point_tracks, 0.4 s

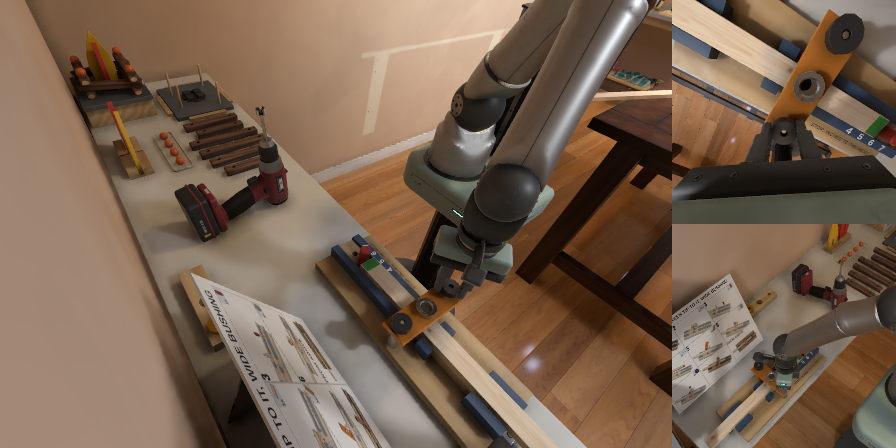R 205 113 602, -8 69 71, -94 -29 18, 31. Base. Camera 588, 8 -70 -71
0: (475.2, 242.6, 0.516)
1: (464.0, 291.1, 0.597)
2: (435.6, 281.8, 0.606)
base: (0.000, 0.000, 0.000)

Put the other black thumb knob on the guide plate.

0: (474.7, 243.4, 0.517)
1: (467.9, 293.0, 0.597)
2: (431.3, 281.0, 0.609)
